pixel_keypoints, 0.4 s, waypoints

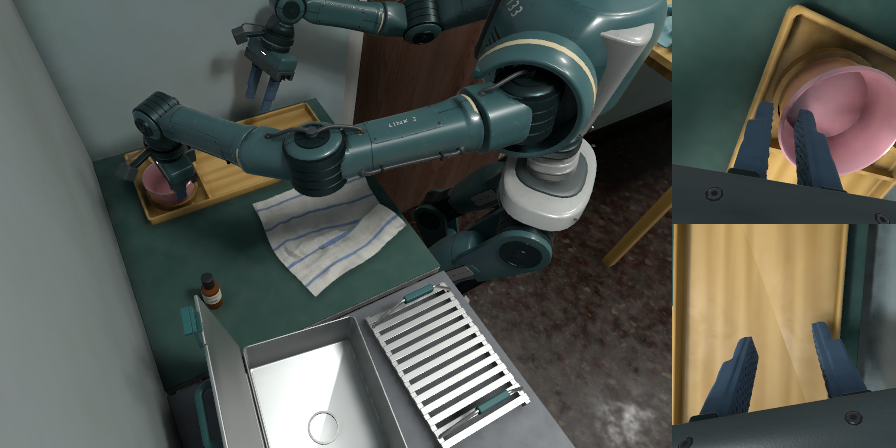R -171 -276 1063, -36 76 55, -68 -61 40, 44. L -317 -71 966, -12 51 85, -59 -73 35, 18. Base. Camera 1617, 6 -59 -80

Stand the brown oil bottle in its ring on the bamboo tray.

R438235500 L331385491336431493347454491 B500500500
